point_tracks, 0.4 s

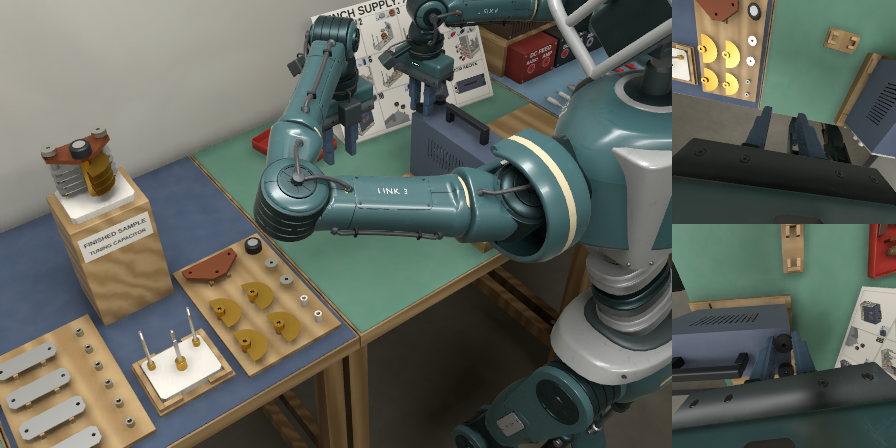R 171 -234 1461, 4 73 68, -70 -47 54, 22. L 6 -121 1225, 4 74 67, 82 -41 40, 34. Base. Camera 1001, -4 -74 -67
0: (423.3, 51.6, 1.379)
1: (428.8, 109.5, 1.449)
2: (412.7, 101.4, 1.472)
10: (335.8, 88.6, 1.145)
11: (351.9, 144.9, 1.236)
12: (325.5, 156.7, 1.215)
base: (0.000, 0.000, 0.000)

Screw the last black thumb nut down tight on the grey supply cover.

0: (423.2, 51.5, 1.379)
1: (431.2, 110.7, 1.445)
2: (410.1, 100.1, 1.475)
